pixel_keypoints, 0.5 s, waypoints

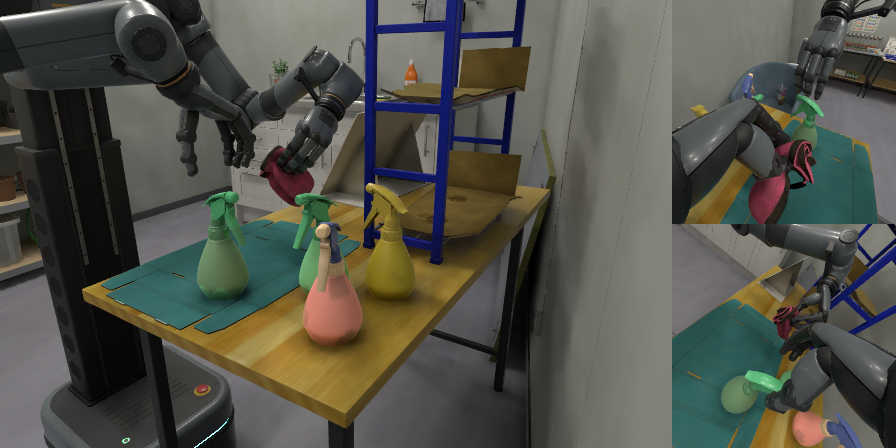R -205 -103 789, 0 94 34, 61 -27 74, 65, tips 17 6 123, 27 87 125, 6 87 124, -16 87 121. L -101 -124 937, -63 76 16, -17 -34 93, 5, tips 9 -27 123, 23 -46 123, 6 -51 126, -12 -46 120. Base. Camera 413, -1 -94 -34

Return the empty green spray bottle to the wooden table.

R373324513362439518396425507t500508500i500496500m500494500r500494500 L486334500448405497449408503t509481496i499508497m500509496r500501500 B500500500
